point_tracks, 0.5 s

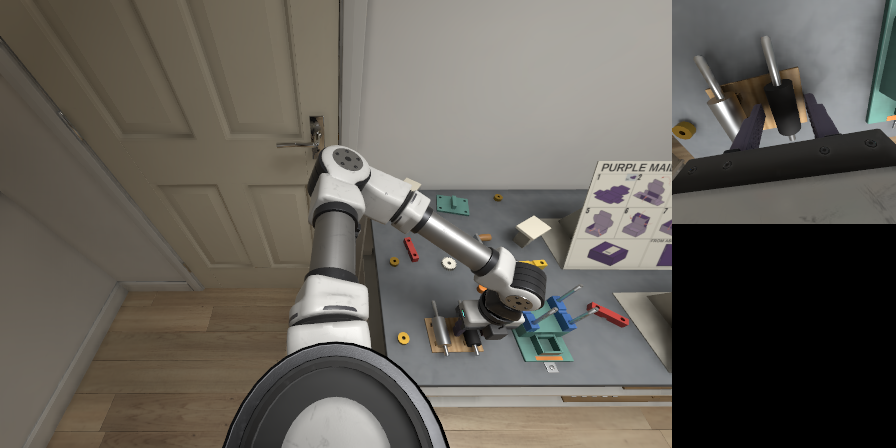R 315 249 631, 0 64 77, 100 -1 1, 52. Base. Head 0 50. Camera 671, 0 -64 -77
0: (492.8, 309.2, 0.539)
1: (454.3, 329.7, 0.630)
2: (484.9, 329.3, 0.631)
base: (0.000, 0.000, 0.000)
head: (0.001, 0.874)

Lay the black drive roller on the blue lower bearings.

0: (492.1, 309.8, 0.541)
1: (462.3, 330.0, 0.633)
2: (475.9, 329.8, 0.633)
